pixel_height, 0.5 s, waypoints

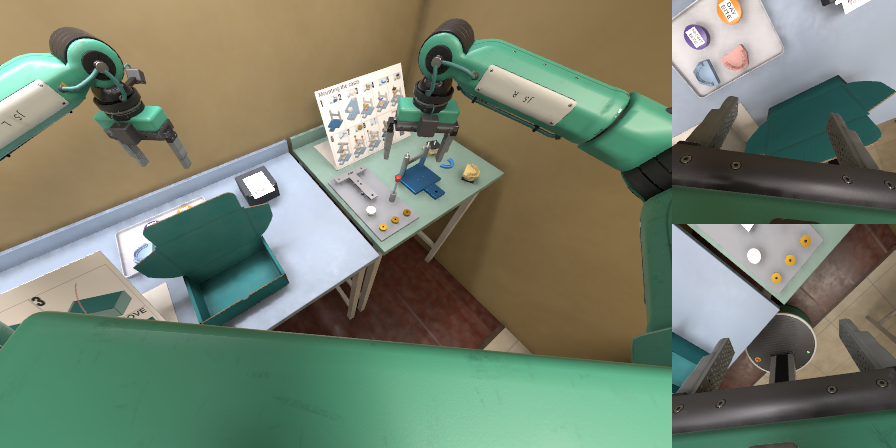R 179 375 457, 0 100 0, 100 0 -8, 110. L -394 379 439, 0 100 0, 100 0 -7, 92. Base. Camera 718, 0 82 57, 100 0 0

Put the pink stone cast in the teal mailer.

R412153343 L161207179498437501500 B500500500
